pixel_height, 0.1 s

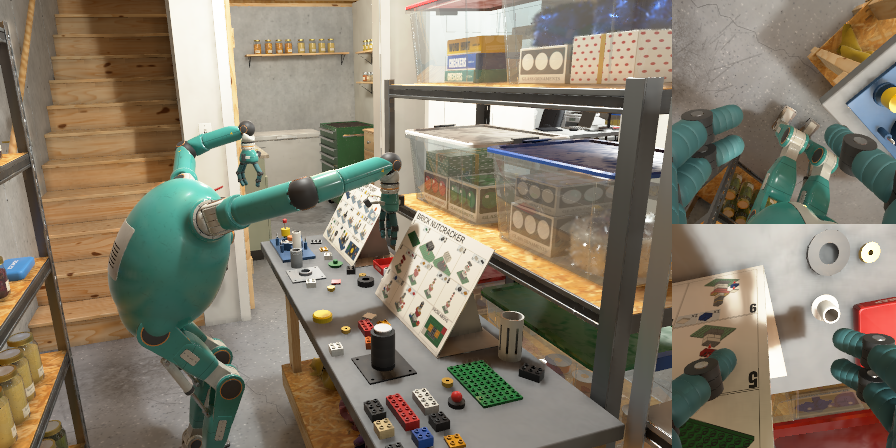R 154 500 1581, 0 100 1, -16 -1 99, 65, tips 0 -42 146, 12 41 147, -12 40 146. L -389 440 2245, 0 100 0, 87 0 -50, 55, tips 0 37 146, 12 -35 146, -12 -35 146. Base. Camera 683, -1 27 96, 100 3 0

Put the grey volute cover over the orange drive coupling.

R389236182500500500501t500500500i500500500m500501500 L250182243500500500501t500500500i500500500m500500500 B498496497
